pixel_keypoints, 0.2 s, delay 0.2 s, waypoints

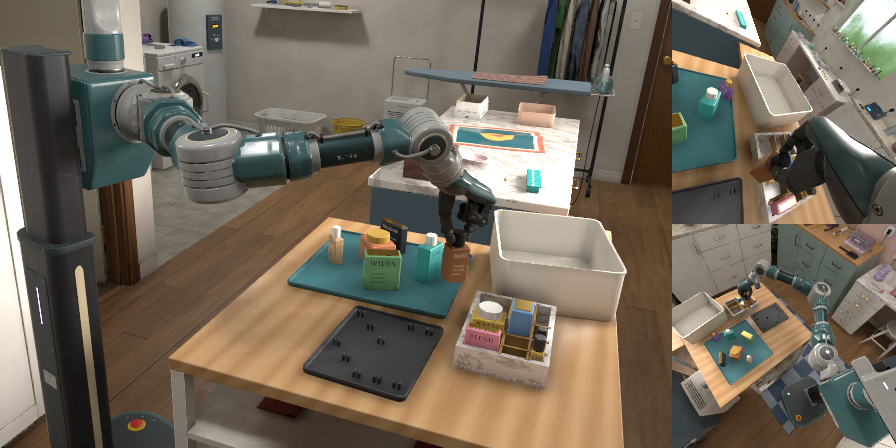R 214 19 1107, -2 91 41, 86 -19 47, 9, tips 15 31 124, 15 63 125, 7 45 62, -10 43 56, -22 41 51. Base. Camera 618, 4 -93 -37

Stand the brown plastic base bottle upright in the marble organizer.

R698455423682558430695559416t502519494i503483493m500500501r500500500l500500500 B500500500
